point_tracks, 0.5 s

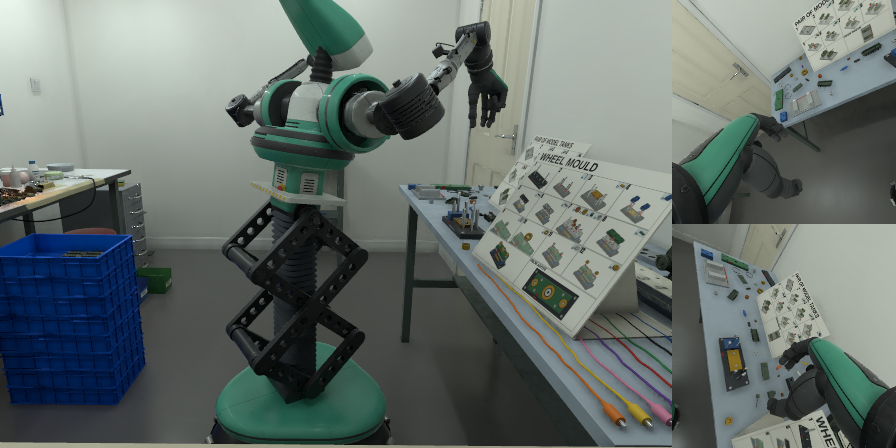R 371 -263 1144, -2 96 26, 70 -18 69, 55, tips 15 12 125, 23 81 125, 7 82 126, -10 40 66, -21 39 59. L 19 -427 1717, -1 96 27, -96 6 -26, 68, tips 15 -5 124, 24 -89 125, 6 -89 125, -10 -40 66, -21 -39 60. Base. Camera 1164, 2 -97 -26
0: (483.8, 71.9, 1.112)
1: (472.0, 121.3, 1.118)
2: (485.7, 120.8, 1.170)
3: (0.015, 0.012, 0.125)
4: (0.023, 0.081, 0.125)
5: (0.007, 0.082, 0.126)
6: (-0.010, 0.040, 0.066)
7: (-0.021, 0.039, 0.059)
10: (340.2, 80.0, 1.685)
11: (328.8, 112.6, 1.706)
12: (350.7, 112.6, 1.729)
13: (0.015, -0.005, 0.124)
14: (0.024, -0.089, 0.125)
15: (0.006, -0.089, 0.125)
16: (-0.010, -0.040, 0.066)
17: (-0.021, -0.039, 0.060)
base: (0.000, 0.000, 0.000)

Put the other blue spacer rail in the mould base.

10: (340.3, 80.0, 1.685)
11: (328.8, 112.6, 1.705)
12: (350.8, 112.7, 1.729)
14: (0.024, -0.088, 0.125)
17: (-0.021, -0.039, 0.059)
base: (0.013, 0.023, 0.000)
